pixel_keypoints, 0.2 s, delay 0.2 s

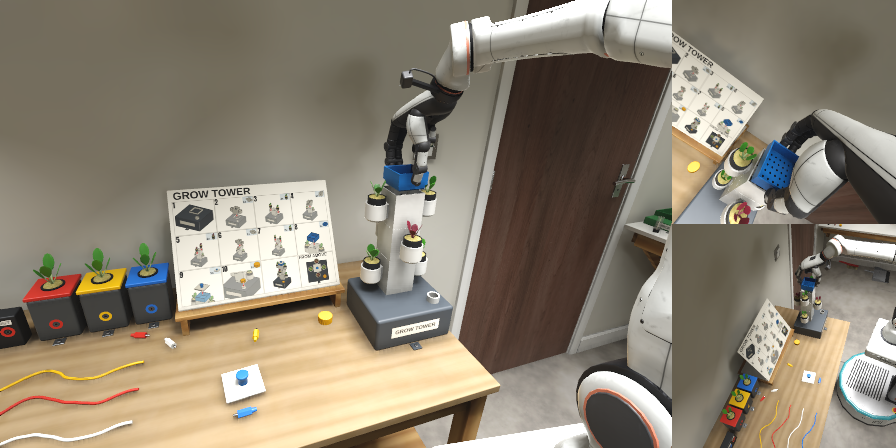R 164 -124 837, -3 92 40, -33 -39 86, 71, tips 21 19 177, 33 111 178, 9 111 178, -14 60 80, -31 59 72. Base. Camera 616, 3 -92 -39

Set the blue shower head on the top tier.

R573349508575433515559420500t501520498i499489499m500491499r500500500l501500500 B500500500
